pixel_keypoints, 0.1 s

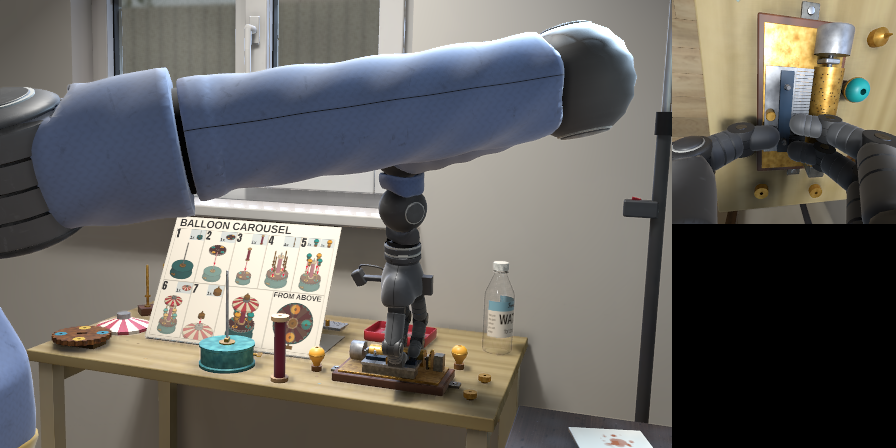R 113 227 1298, 2 96 28, 34 -27 90, 8, tips 0 -16 159, 15 15 160, -15 15 160. Camera 446, 2 -99 -14

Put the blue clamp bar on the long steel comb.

R565600500563706498567693502t500498500i500502500m500502500
